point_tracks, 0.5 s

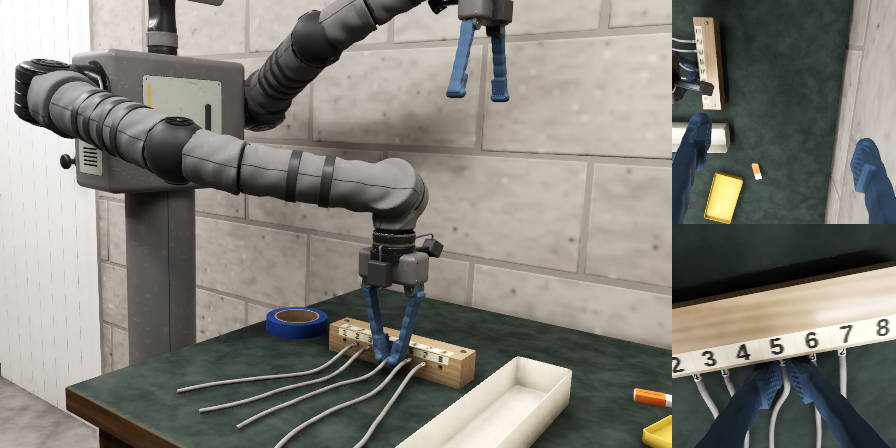R 83 200 933, -2 99 15, 78 11 -61, 5. L 248 -226 1061, -3 99 16, 71 -9 70, 124. Camera 373, 3 -99 -16
0: (391.7, 277.2, 0.915)
1: (382.5, 352.2, 0.940)
2: (396.2, 356.0, 0.925)
10: (483.2, 20.3, 1.042)
11: (499.9, 94.7, 1.111)
12: (454.3, 89.8, 1.011)

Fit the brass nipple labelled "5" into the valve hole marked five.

0: (391.0, 276.5, 0.912)
1: (378.1, 350.5, 0.942)
2: (400.1, 356.6, 0.918)
10: (483.3, 20.4, 1.042)
11: (500.1, 94.7, 1.112)
12: (454.4, 89.9, 1.011)
